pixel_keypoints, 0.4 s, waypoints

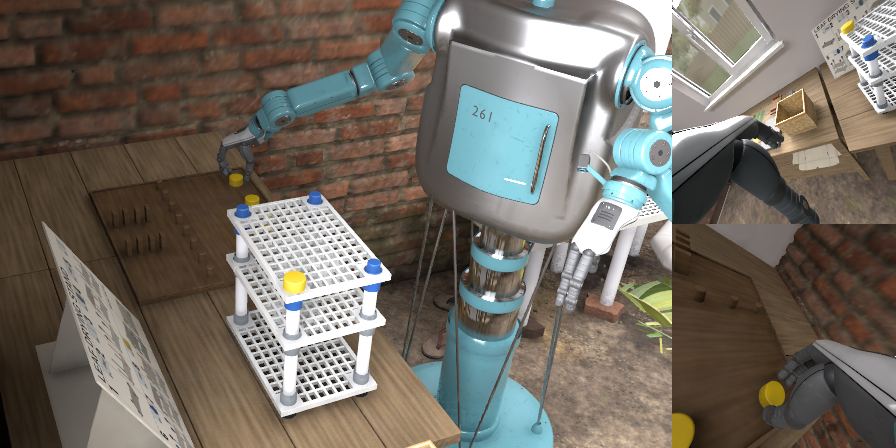R -248 -126 2056, -7 85 52, -88 -29 36, 41, tips 15 19 124, 21 75 126, 4 75 125. L 377 91 1280, -7 85 53, 58 -40 71, 96, tips 15 12 123, 21 -106 124, 4 -106 125. Base. Camera 1037, 7 -85 -53

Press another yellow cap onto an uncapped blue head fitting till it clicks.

R400364502408433503392425501t500506500i500490500m500492500 B500500500
